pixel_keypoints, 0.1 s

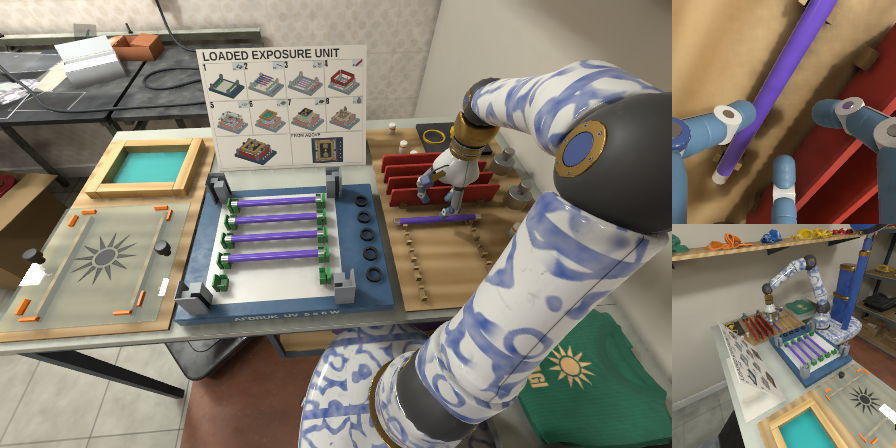R 243 -50 686, -3 61 79, -8 -79 60, 46, tips 0 -31 147, 27 15 147, -27 16 147. Base. Head -5 53. Camera 580, 0 -60 -80

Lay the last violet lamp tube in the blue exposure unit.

R619415509605486512598458505t500506500i495497500m505497500 B500500500 E499500
